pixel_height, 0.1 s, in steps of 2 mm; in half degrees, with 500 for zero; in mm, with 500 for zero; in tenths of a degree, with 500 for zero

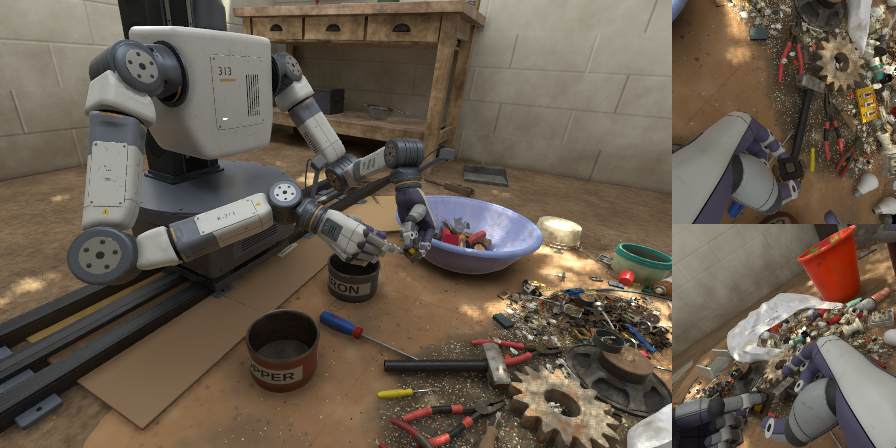R 120 317 603, 88 39 28, 32 -3 -95, 35, tips 15 12 124, 15 81 125, 6 44 75, -10 40 66, -21 39 60. L 180 343 627, -31 49 -82, -64 -74 -20, 11, tips 15 -28 124, 15 -63 125, 6 -45 63, -10 -42 56, -22 -41 51. Base. Camera 577, 2 42 91, 100 -5 0

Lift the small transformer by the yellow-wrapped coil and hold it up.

R399248120499501499500t500500500i500499500m500500500r500500500l500500500 L413248117500500500489t506468487i506531486m500500500r500500500l501501501
